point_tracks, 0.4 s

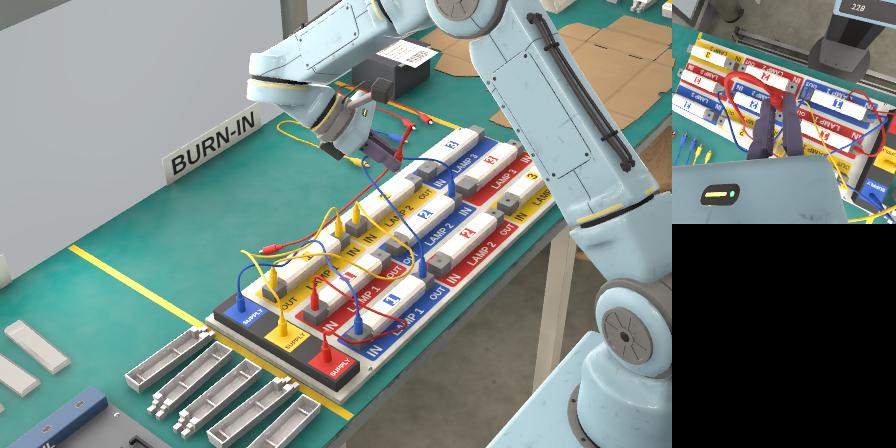R 78 -88 1335, 79 55 27, -15 60 -78, 10. Base. Camera 1750, -4 -79 -61
0: (322.4, 110.0, 1.303)
1: (392.0, 154.0, 1.347)
2: (389.7, 165.9, 1.323)
base: (0.000, 0.000, 0.000)

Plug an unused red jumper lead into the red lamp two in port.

0: (342.8, 138.2, 1.346)
1: (415.9, 180.6, 1.360)
2: (412.1, 188.5, 1.345)
